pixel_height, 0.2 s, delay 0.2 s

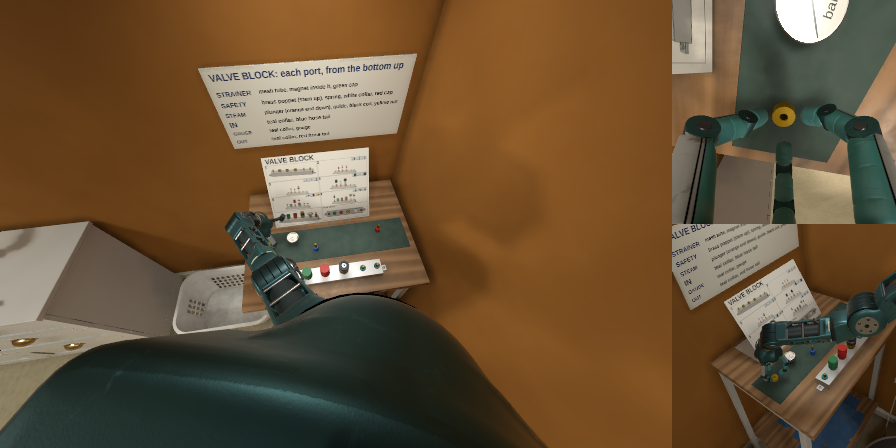R -280 800 433, 1 100 -1, -12 0 -99, 39, tips 0 -27 152, 24 14 152, -24 14 153. Base. Head 20 57. Camera 844, 0 84 54, 100 0 0

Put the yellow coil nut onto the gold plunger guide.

R266241040500500500501t500500500i499500499m500501500 B500500500
